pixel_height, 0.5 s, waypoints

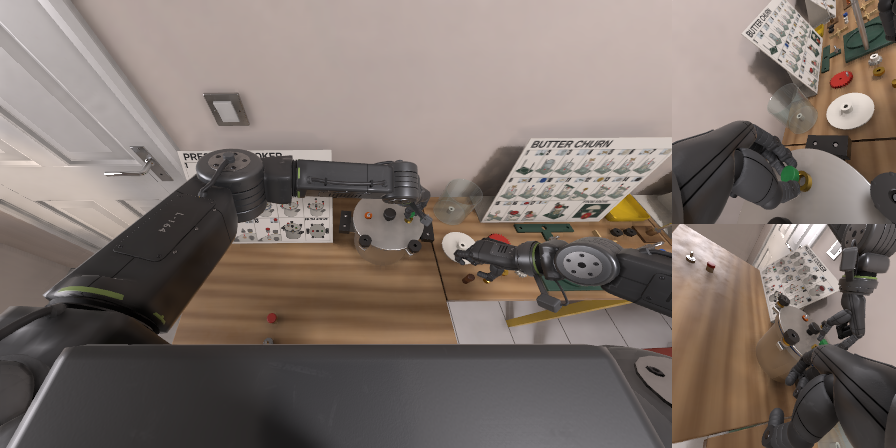R 314 505 188, 0 100 0, -77 0 63, 18, tips 14 18 90, 14 61 91, 5 37 62, -8 34 55, -18 33 50. L 203 499 345, 0 100 0, -76 0 -65, 12, tips 12 -27 104, 21 -50 106, 5 -52 105, -9 -36 47, -18 -35 42. Base. Head 0 58. Camera 677, 0 85 53, 100 0 0

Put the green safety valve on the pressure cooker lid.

R469268172500500500499t500500500i500500500m500500499r500500499l500500500 L409215163499501500489t503489497i498507497m500505498r500501500l500500500 B500500500
